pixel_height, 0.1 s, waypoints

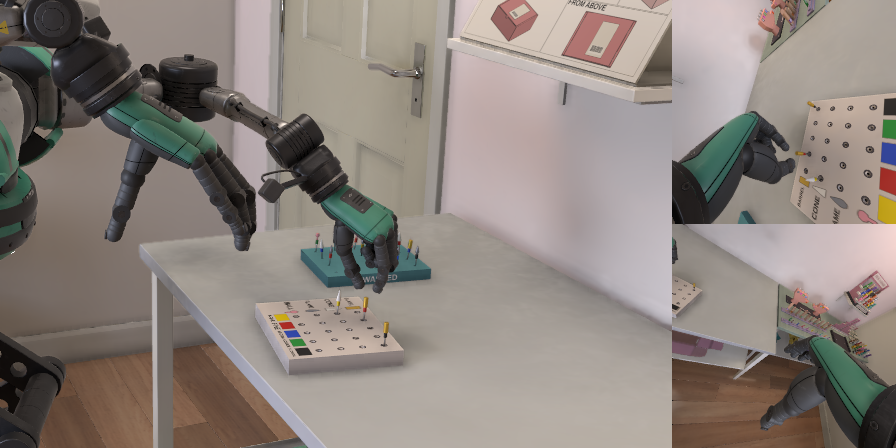R -134 320 995, 0 100 0, 100 0 7, 96, tips 15 -12 123, 21 106 124, 4 106 125, -13 107 122, -28 104 102. L 67 538 1472, 13 98 17, -88 3 48, 5, tips 15 -33 124, 15 -61 126, 6 -44 74, -9 -40 66, -21 -40 59. Camera 614, 1 30 96, 100 -4 0

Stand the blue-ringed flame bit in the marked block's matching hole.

R177230293 L373260093500500500501t500501500i500500500m500500499r500500500l500501499
